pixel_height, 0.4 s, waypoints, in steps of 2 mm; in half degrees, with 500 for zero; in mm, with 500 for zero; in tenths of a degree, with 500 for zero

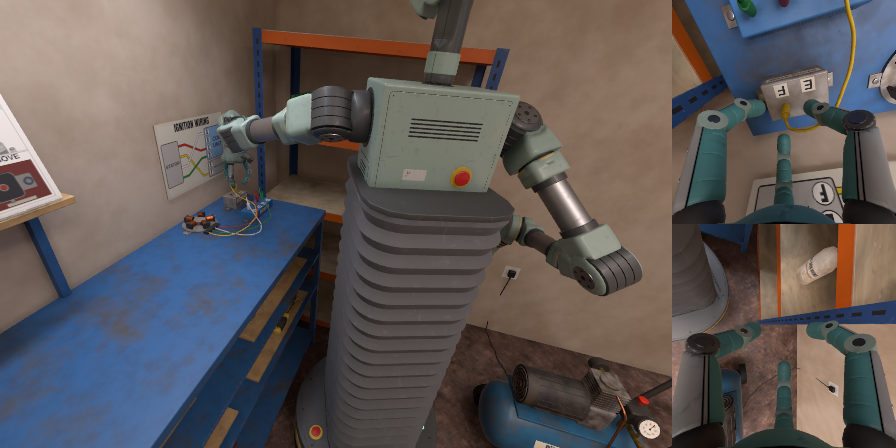R 518 589 906, -30 80 52, 68 -21 71, 59, tips 0 -38 146, 32 19 147, -32 19 147. L -375 486 1173, 0 100 0, 1 0 -100, 50, tips 0 34 147, 28 -16 147, -27 -16 147. Base. Camera 1427, 4 48 87, 100 -9 0

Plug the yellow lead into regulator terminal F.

R461254419500500500501t500499501i500501500m499500500 L244164510501500501511t500505499i504498500m494497499 B500500500
